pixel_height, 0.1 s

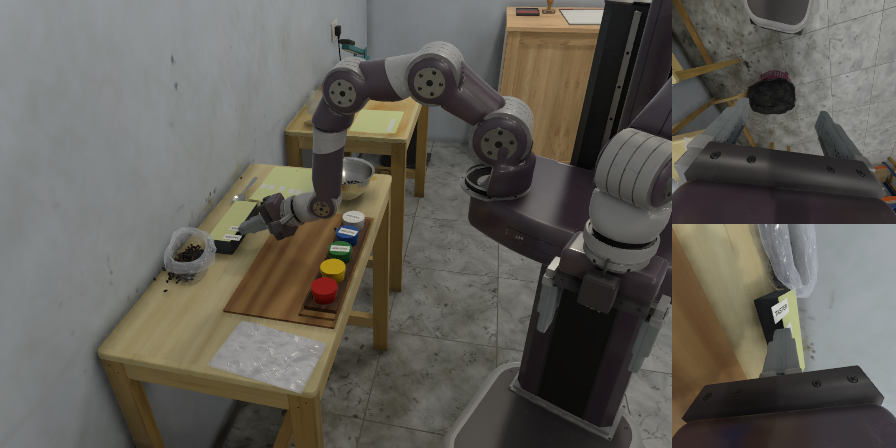R -244 708 1065, -88 43 22, -42 -90 10, 0. L 280 475 456, 0 100 0, 77 0 -63, 94. Base. Camera 755, -2 55 83, 100 4 0

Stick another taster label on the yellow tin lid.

R244226049500500500500 L589336280 B500500500
